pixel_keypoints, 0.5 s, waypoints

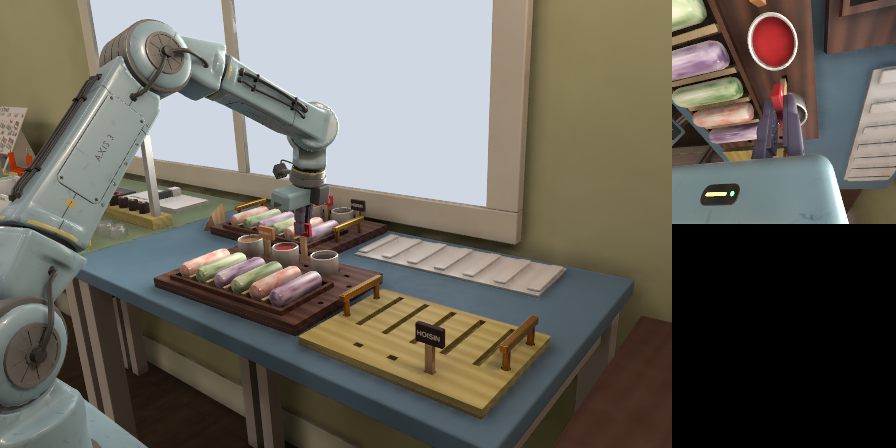R -63 4 1076, -10 91 39, 62 -25 75, 7. Base. Camera 415, -5 -96 -29

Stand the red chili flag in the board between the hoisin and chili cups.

R473421503464510505471506500 B500500500
